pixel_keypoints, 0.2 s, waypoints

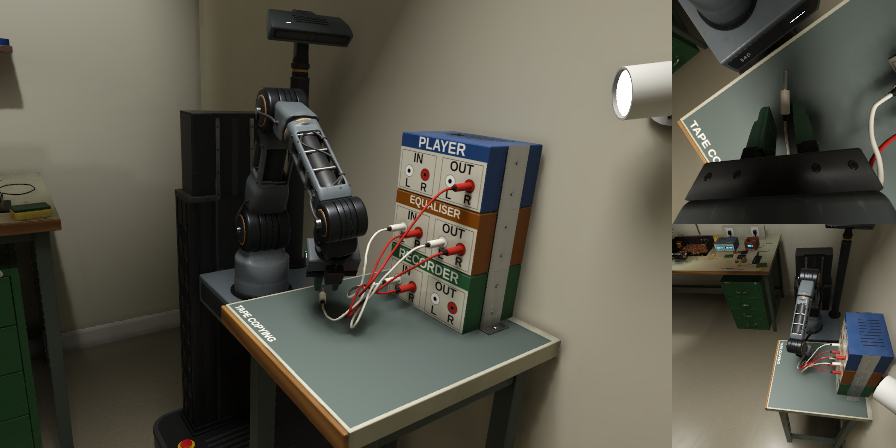R -20 109 948, -15 63 77, 98 0 19, 24. Base. Camera 431, 6 -96 -28

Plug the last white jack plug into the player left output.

R489547519475598522497599516 B500500500
